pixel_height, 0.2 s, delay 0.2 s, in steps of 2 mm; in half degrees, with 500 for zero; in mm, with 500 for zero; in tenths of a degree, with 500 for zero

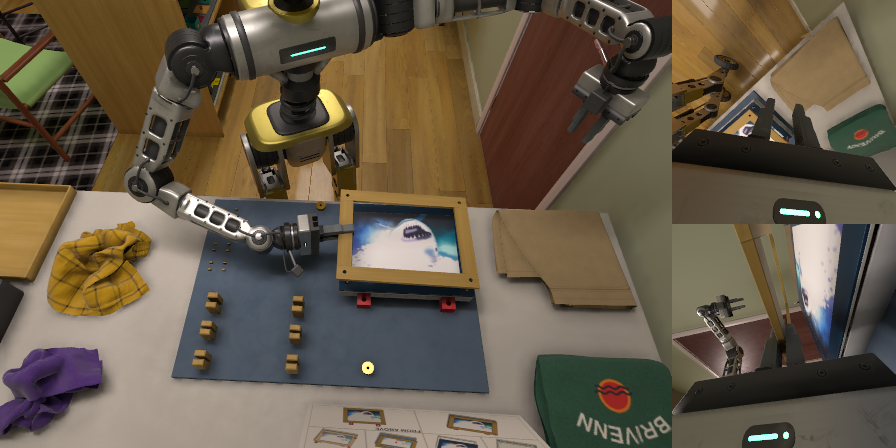R 28 810 471, 99 5 15, -5 100 -3, 7. L 507 598 584, 0 100 0, 55 0 -83, 26. Base. Camera 1726, 0 86 52, 100 0 0

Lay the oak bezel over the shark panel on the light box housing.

R351231452503500499493 L581130564 B500500500
